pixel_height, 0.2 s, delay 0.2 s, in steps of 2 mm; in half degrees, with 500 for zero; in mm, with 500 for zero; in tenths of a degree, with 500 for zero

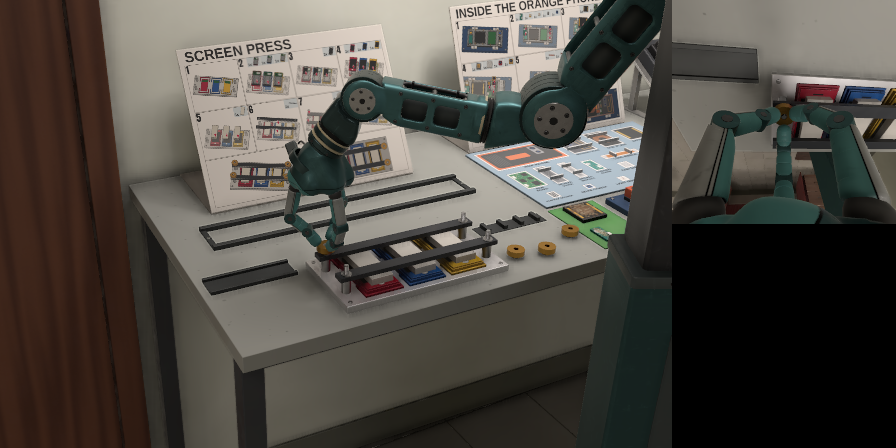R -13 668 1225, 6 100 0, 100 -6 0, 15, tips 0 -14 149, 14 8 150, -15 9 150. Base. Camera 1596, 0 46 89, 100 -1 0

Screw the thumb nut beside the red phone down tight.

R325242461500501499528t500482504i513508503m488507503 B500500500
